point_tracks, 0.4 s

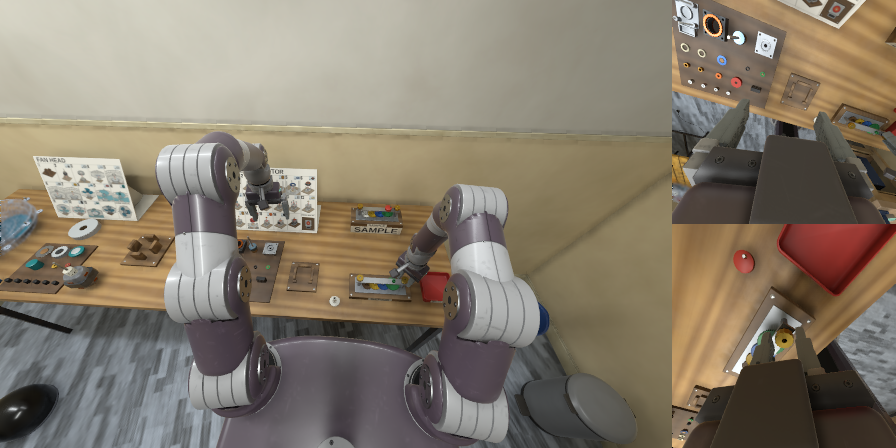R 258 204 830, 0 64 77, 66 57 -48, 33. L -216 -29 750, 0 65 76, 100 -7 6, 94. Base. Camera 861, 0 -64 -77
0: (413.1, 261.6, 0.738)
1: (398.9, 273.2, 0.843)
2: (410.4, 283.0, 0.817)
10: (261.4, 186.7, 0.658)
11: (287.6, 213.2, 0.753)
12: (253.1, 215.4, 0.746)
base: (0.000, 0.000, 0.000)

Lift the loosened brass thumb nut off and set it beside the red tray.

0: (413.2, 261.6, 0.738)
1: (404.8, 271.7, 0.846)
2: (404.3, 284.6, 0.814)
10: (261.4, 186.7, 0.658)
11: (287.6, 213.2, 0.753)
12: (253.1, 215.4, 0.747)
